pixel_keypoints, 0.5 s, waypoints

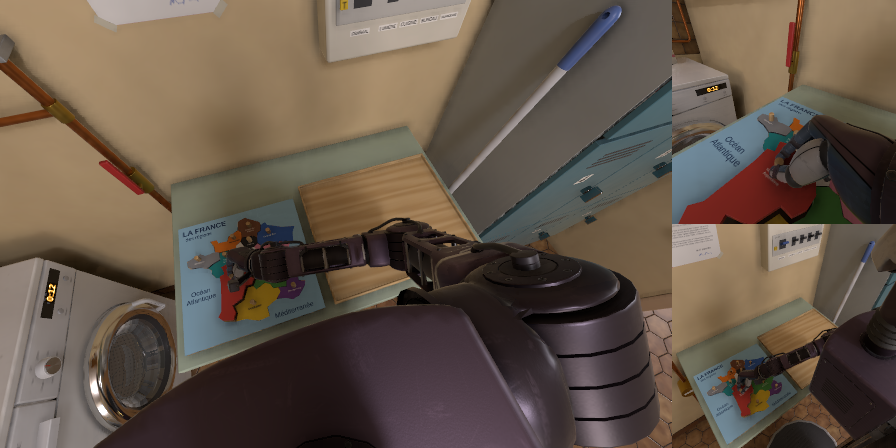R -262 130 629, -46 67 58, -58 -72 38, 2, tips 13 28 105, 13 47 106, 5 38 53, -9 36 47, -18 35 43. Camera 1545, 0 -45 -89

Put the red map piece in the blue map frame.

R408533508398580509395573504t502513496i502488496m500500500r500500500l500500500
